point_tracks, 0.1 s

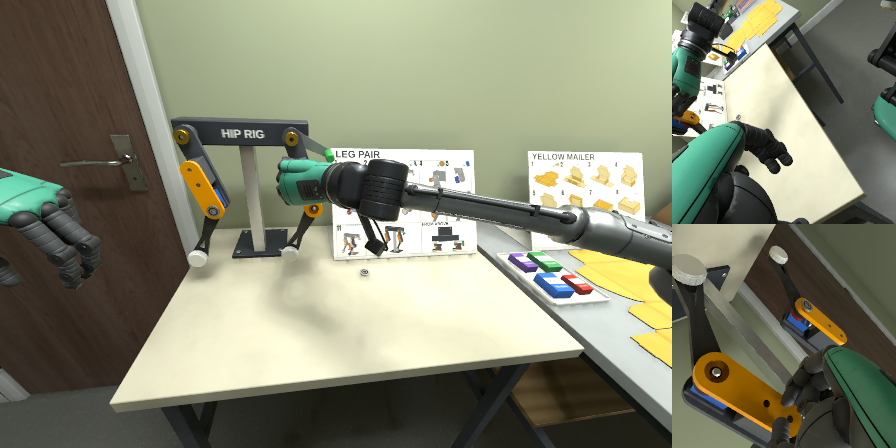R -65 -94 476, -13 -49 86, -96 28 1, 5, tips 18 31 106, 19 58 107, 6 44 74, -10 40 66, -21 39 60. L -338 59 281, -4 87 49, -99 3 -13, 52, tips 15 -13 124, 24 -80 125, 6 -80 125, -10 -40 66, -22 -39 60. Base. Camera 405, 4 -87 -48
0: (303.1, 199.9, 0.372)
1: (307.8, 173.2, 0.476)
2: (295.7, 176.7, 0.476)
3: (0.018, 0.031, 0.106)
4: (0.019, 0.058, 0.107)
5: (0.006, 0.044, 0.074)
6: (-0.010, 0.040, 0.066)
7: (-0.021, 0.039, 0.060)
10: (-30.3, 173.0, 0.222)
11: (5.5, 276.1, 0.276)
12: (77.6, 272.4, 0.286)
13: (0.015, -0.013, 0.124)
14: (0.024, -0.080, 0.125)
15: (0.006, -0.080, 0.125)
16: (-0.010, -0.040, 0.066)
17: (-0.022, -0.039, 0.060)
base: (0.000, 0.000, 0.000)

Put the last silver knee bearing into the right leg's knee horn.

0: (303.1, 199.9, 0.372)
1: (306.7, 173.6, 0.476)
2: (296.9, 176.4, 0.476)
3: (0.018, 0.035, 0.105)
4: (0.019, 0.056, 0.107)
6: (-0.010, 0.040, 0.065)
10: (-30.2, 173.0, 0.222)
11: (5.4, 276.1, 0.276)
12: (77.8, 272.4, 0.286)
16: (-0.010, -0.040, 0.065)
17: (-0.021, -0.039, 0.060)
